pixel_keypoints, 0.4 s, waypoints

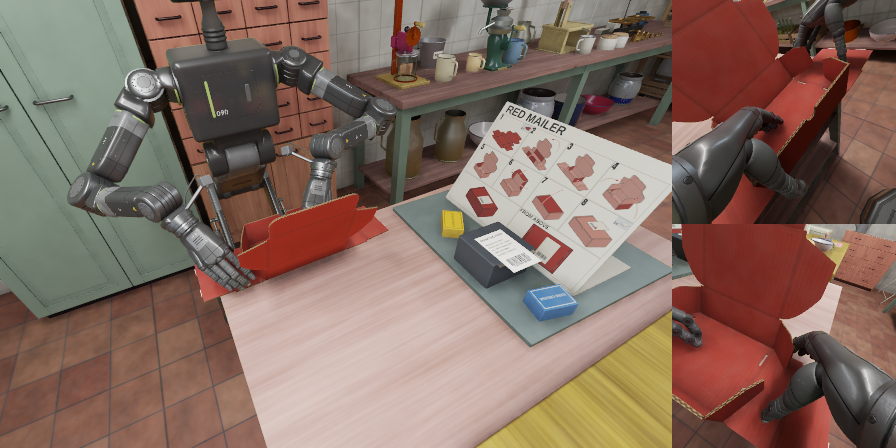R -233 94 820, 40 52 75, 58 49 -65, 96, tips 15 -12 123, 21 105 124, 4 107 125, -12 108 121, -28 103 103. L -83 4 946, -20 77 61, 4 -62 79, 96, tips 16 8 123, 21 -106 124, 4 -106 125, -12 -107 121, -28 -105 102. Base. Camera 1430, -4 -78 -62

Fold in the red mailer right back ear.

R402497540418526530432569524t500500501i500502500r500500500l499501500 L476459514471488513468526532t500500500i500499500m499520503r500500500l500500500 B500500499
